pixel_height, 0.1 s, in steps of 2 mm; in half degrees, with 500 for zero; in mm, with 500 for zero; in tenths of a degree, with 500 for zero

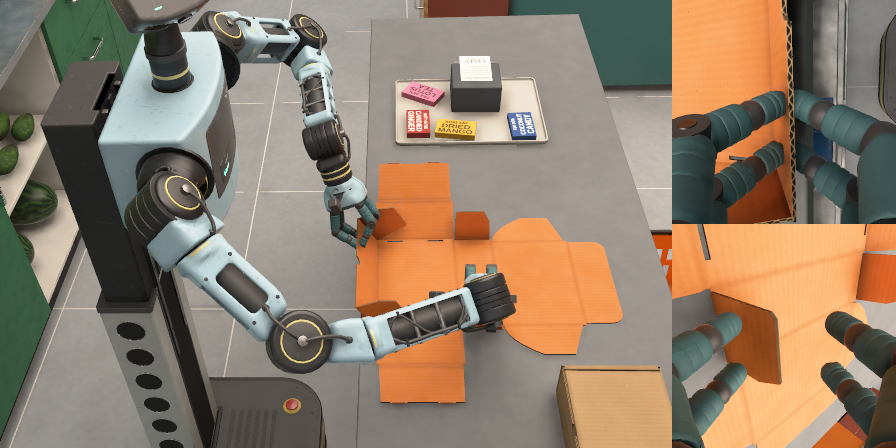R 198 1125 986, 6 75 66, 6 -67 74, 49, tips 19 -33 131, 19 33 131, -19 33 131, -19 -34 131. L -10 1154 1181, 30 88 -36, -93 35 8, 0, tips 19 8 128, 19 -5 127, -19 -5 127, -19 7 128. Base. Camera 2070, -4 68 73, 100 5 0

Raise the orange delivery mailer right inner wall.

R466319477500500500501t500500500i500500500m500500500r500500500 L361238458500500500500t499483490i500525482m500527481r500468476 B500500500
